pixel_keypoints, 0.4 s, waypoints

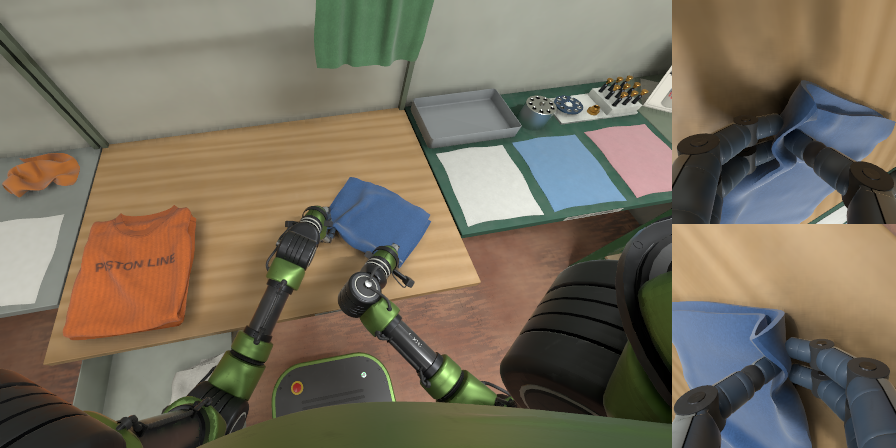R 145 103 825, 28 8 96, -49 87 7, 1, tips 0 -9 144, 12 9 145, -12 10 145. L -20 6 881, 28 8 96, 8 -100 6, 1, tips 0 9 143, 12 -9 145, -12 -10 145. Base. Head -10 60. Camera 1597, 0 -50 -87

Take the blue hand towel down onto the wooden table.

R542566495551556495548562495t500512494i500491496m500491496 L474504496490502495490509496t500490495i500508496m500509496 E500500
